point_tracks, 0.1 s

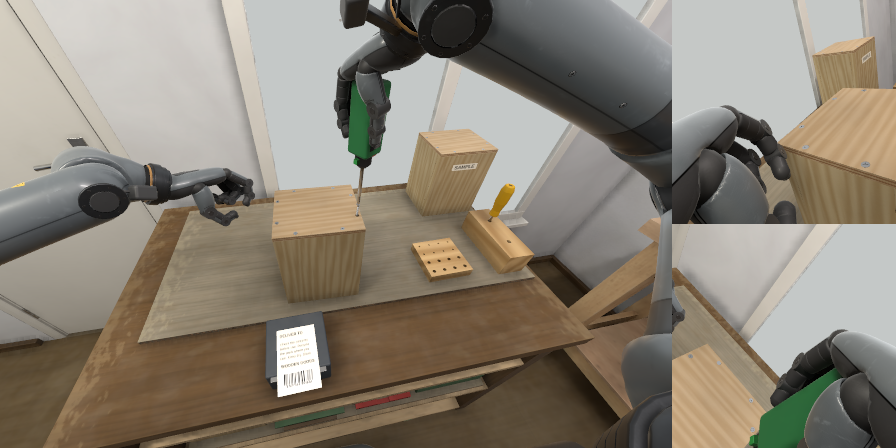R 32 -140 379, -2 72 69, -42 -64 65, 34, tips 2 19 121, 25 66 124, 6 73 124, -15 77 121. L -191 -26 501, 46 62 63, -41 78 -47, 8, tips 17 -30 107, 25 -64 109, 6 -44 75, -13 -40 66. Base. Head -8 43. Camera 575, 0 -73 -68
0: (364.2, 34.2, 0.296)
1: (364.7, 139.2, 0.361)
2: (348.2, 125.3, 0.396)
3: (0.002, 0.019, 0.121)
4: (0.025, 0.066, 0.124)
5: (0.006, 0.073, 0.124)
6: (-0.015, 0.077, 0.121)
10: (192.1, 164.6, 0.425)
11: (237.0, 215.4, 0.494)
12: (245.0, 205.1, 0.507)
13: (0.017, -0.030, 0.107)
14: (0.025, -0.064, 0.109)
15: (0.006, -0.044, 0.075)
16: (-0.013, -0.040, 0.066)
base: (0.000, 0.000, 0.000)
head: (-0.137, 0.749)

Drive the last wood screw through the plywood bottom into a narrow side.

0: (363.3, 43.4, 0.302)
1: (361.8, 142.9, 0.372)
2: (350.0, 132.8, 0.398)
3: (0.014, 0.067, 0.103)
4: (0.024, 0.044, 0.115)
5: (0.006, 0.059, 0.120)
6: (-0.014, 0.069, 0.120)
10: (192.4, 164.7, 0.426)
11: (237.2, 215.4, 0.495)
12: (245.2, 205.1, 0.508)
13: (0.017, -0.029, 0.108)
14: (0.026, -0.064, 0.109)
15: (0.006, -0.043, 0.074)
